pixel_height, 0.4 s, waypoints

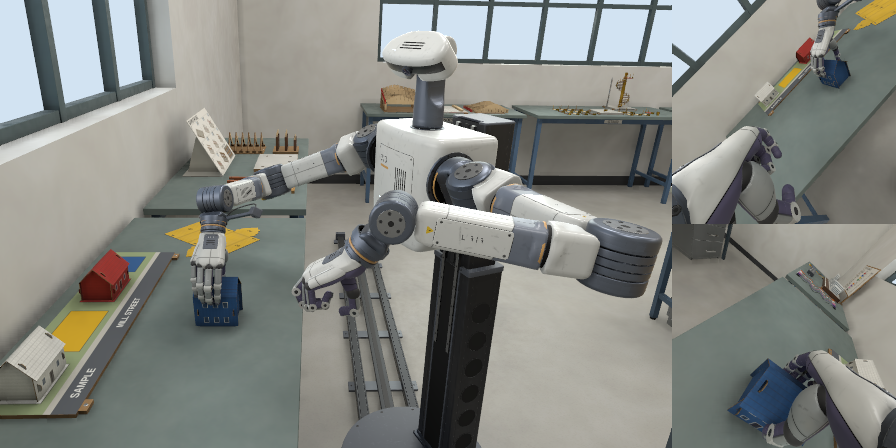R -272 593 1094, 0 100 0, 3 0 -100, 73, tips 15 4 125, 21 92 125, 4 92 125, -12 92 121, -28 89 109. L -7 459 761, 0 100 0, 98 0 -20, 24, tips 16 -20 107, 17 -74 107, 6 -43 74, -10 -40 66, -21 -39 59. Base. Camera 673, 1 36 93, 100 -2 0

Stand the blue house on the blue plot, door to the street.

R213273116500501500485t500512500i500493500m500497500r500499500l500500500 L326315214500500500499t500500500i499500500m500500500r500500500l500500499 B500500500
